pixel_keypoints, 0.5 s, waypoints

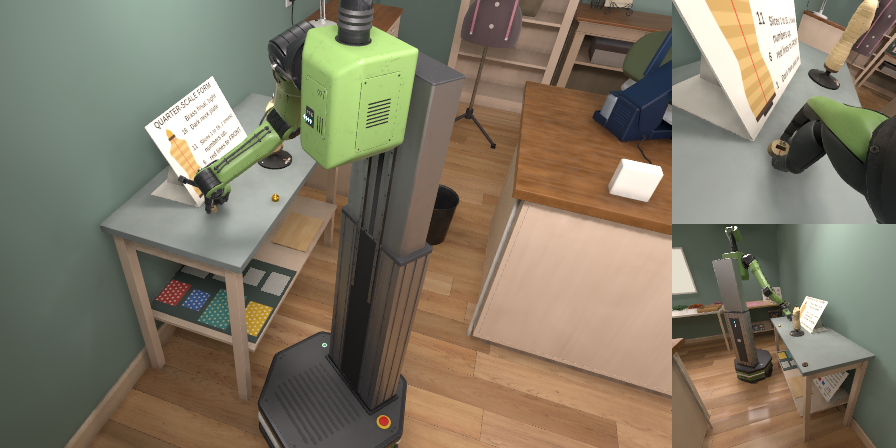R -408 -59 1623, -30 67 67, 28 -61 74, 14, tips 15 26 125, 15 66 126, 6 43 74, -10 40 66. Base. Camera 1811, 6 -77 -64

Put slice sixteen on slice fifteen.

R381432500375475504378470497t500511498i501490498m501500497r500500497 B500500500
